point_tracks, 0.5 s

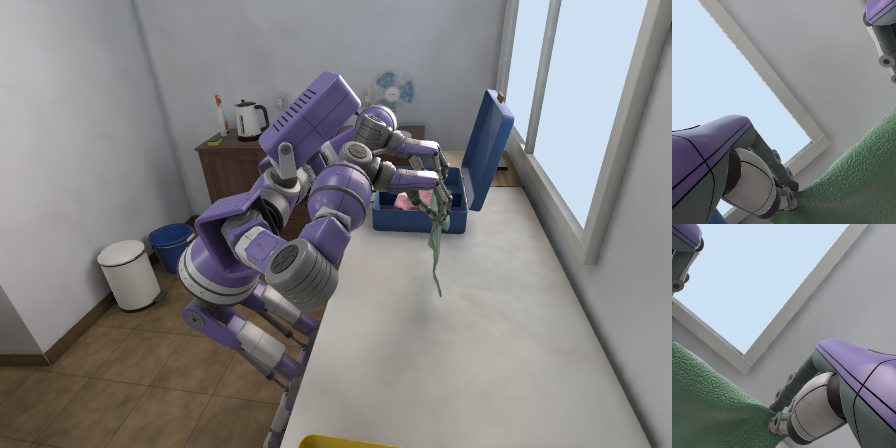R 225 -24 859, 52 79 33, 85 -42 -32, 1, tips 16 38 125, 22 53 126, 2 54 126, -13 47 121. L 266 -113 1013, 52 79 32, -79 30 53, 0, tips 15 -39 125, 22 -51 126, 6 -51 125, -13 -47 121. Base. Camera 690, -7 -87 -49
0: (412.2, 166.8, 0.820)
1: (432.2, 214.3, 0.862)
2: (440.9, 210.3, 0.855)
3: (0.016, 0.038, 0.125)
4: (0.022, 0.053, 0.126)
5: (0.002, 0.054, 0.126)
6: (-0.013, 0.047, 0.121)
10: (416.3, 140.4, 0.974)
11: (433.3, 181.3, 1.018)
12: (440.4, 178.6, 1.007)
13: (0.015, -0.039, 0.125)
14: (0.022, -0.051, 0.126)
15: (0.006, -0.051, 0.125)
16: (-0.013, -0.047, 0.121)
base: (0.000, 0.000, 0.000)

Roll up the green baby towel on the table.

0: (410.4, 164.9, 0.818)
1: (431.1, 212.3, 0.861)
2: (439.4, 208.3, 0.854)
3: (0.020, 0.077, 0.104)
4: (0.019, 0.030, 0.115)
5: (0.005, 0.042, 0.119)
10: (414.1, 138.5, 0.973)
11: (431.4, 179.3, 1.018)
12: (438.5, 176.5, 1.007)
13: (0.020, -0.077, 0.104)
14: (0.018, -0.029, 0.114)
15: (0.005, -0.041, 0.119)
